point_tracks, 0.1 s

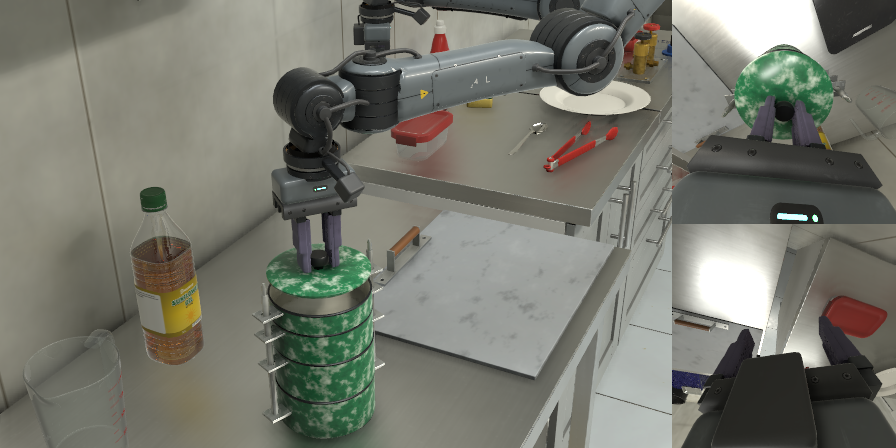R 84 -285 1745, 4 89 46, 5 -46 89, 94. L -23 42 1120, 4 89 46, -94 19 -28, 27. Base. Camera 797, -4 -89 -46
0: (376.1, 20.4, 1.690)
1: (377.2, 89.5, 1.695)
2: (377.3, 71.4, 1.796)
10: (312.0, 170.3, 1.065)
11: (299.6, 259.8, 1.113)
12: (334.3, 252.5, 1.126)
base: (0.000, 0.000, 0.000)

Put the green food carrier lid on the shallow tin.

10: (313.0, 182.2, 1.072)
11: (310.4, 268.5, 1.124)
12: (325.0, 265.4, 1.130)
